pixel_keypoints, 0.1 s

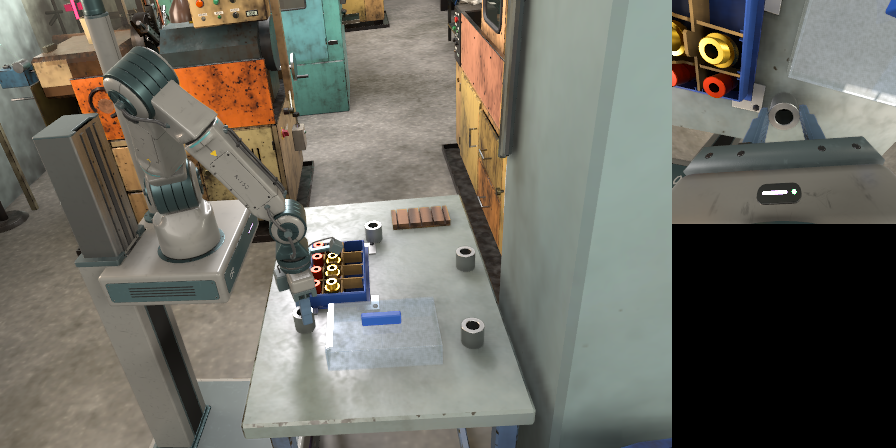R -68 185 1161, 11 85 52, 31 47 -83, 44. Base. Camera 796, -11 -85 -52

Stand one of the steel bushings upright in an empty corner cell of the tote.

R459558498463614496470638501 B500500500
